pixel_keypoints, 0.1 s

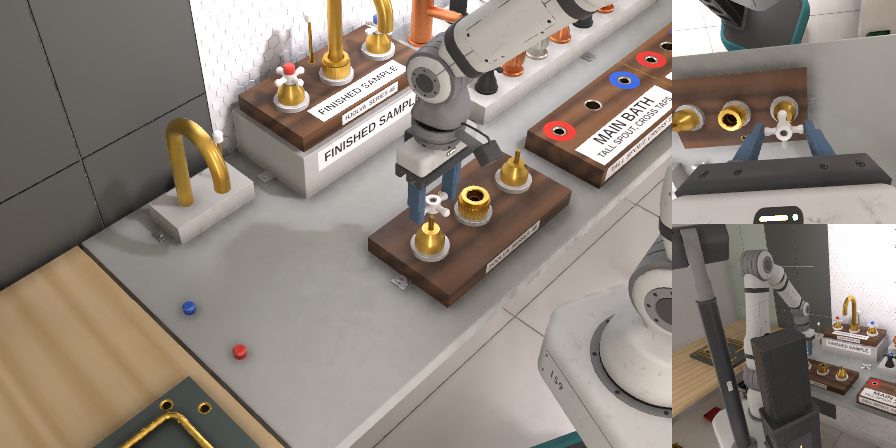R 136 -31 1106, 4 70 71, -72 51 -47, 57. Base. Camera 894, -3 -70 -71

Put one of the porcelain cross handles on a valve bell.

R599382510610461507578497512 B500500500
